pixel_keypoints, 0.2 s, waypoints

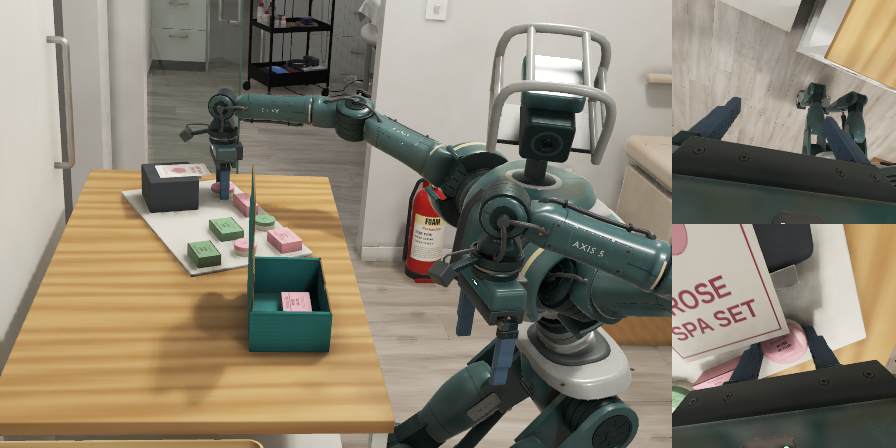R -269 -82 2003, -6 91 41, -26 -41 87, 55. L 197 172 1150, -8 91 41, -23 -41 88, 110. Base. Camera 1639, 8 -91 -40

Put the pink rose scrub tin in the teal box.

R388360493389440494385424492 L656570500 B500500500
